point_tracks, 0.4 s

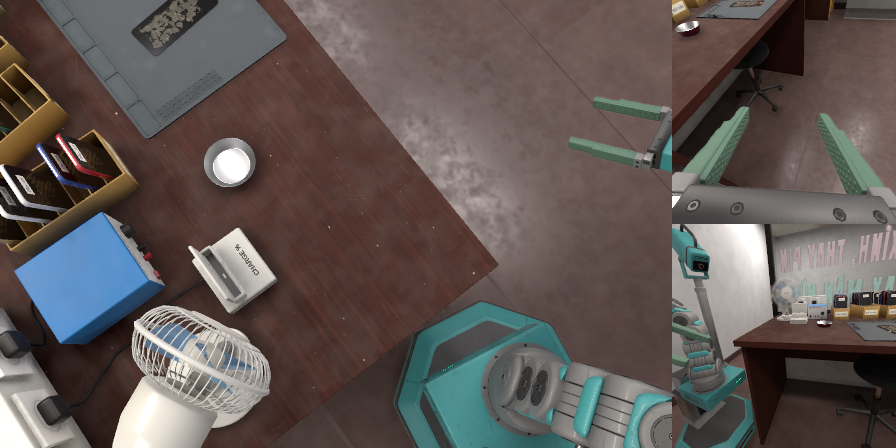R 396 -157 926, -77 -32 56, 56 -75 34, 80. Camera 1694, 1 -21 -98
0: (671.5, 140.7, 0.858)
1: (574.8, 144.9, 0.908)
2: (601.4, 100.6, 0.943)

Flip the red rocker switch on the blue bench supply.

0: (620.8, 126.3, 0.841)
1: (527.7, 150.2, 0.897)
2: (545.2, 96.3, 0.926)
